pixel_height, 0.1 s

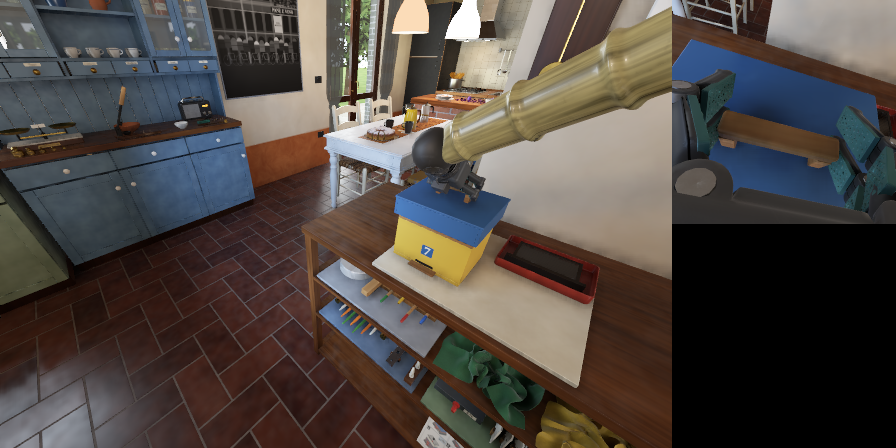R 327 294 628, 58 59 57, 71 -1 -71, 89. Base. Camera 543, 0 55 83, 100 0 0

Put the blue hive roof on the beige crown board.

R457186246500500500485 B500500500
